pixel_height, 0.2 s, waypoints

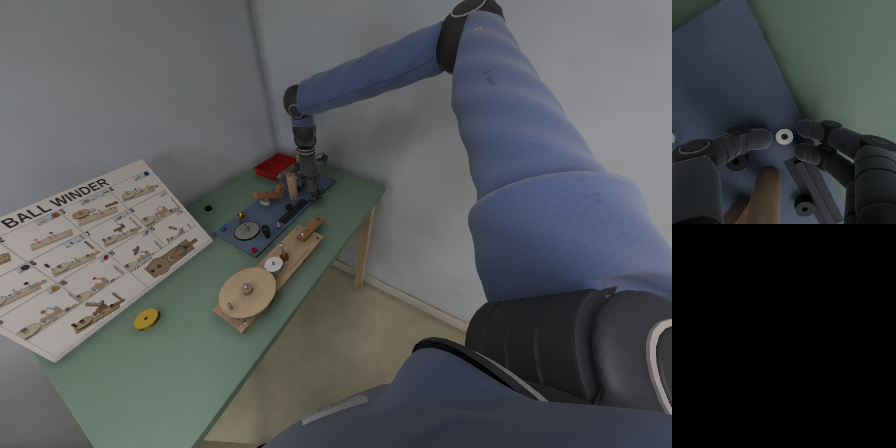R -104 563 740, 0 100 -1, 50 -1 -87, 27, tips 0 -25 159, 15 24 160, -15 24 160. Base. Camera 578, 0 71 71, 100 0 0

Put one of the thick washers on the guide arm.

R310194013500500500494t500504498i500495499m500495499
